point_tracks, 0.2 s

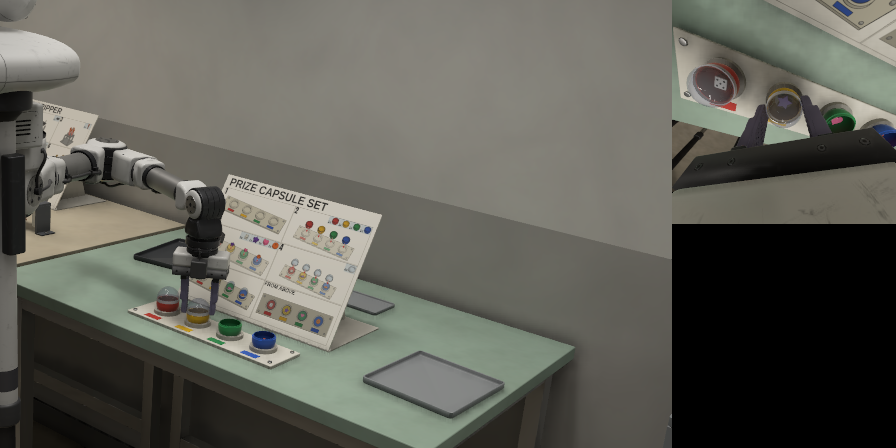R -285 172 1971, -10 96 27, 99 10 1, 47. Base. Camera 1610, 10 -96 -26
0: (201.2, 251.1, 1.939)
1: (181.5, 304.6, 1.971)
2: (213.7, 307.9, 1.971)
base: (0.000, 0.000, 0.000)

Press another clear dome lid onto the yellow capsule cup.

0: (201.0, 255.8, 1.942)
1: (183.5, 309.4, 1.973)
2: (211.1, 312.2, 1.974)
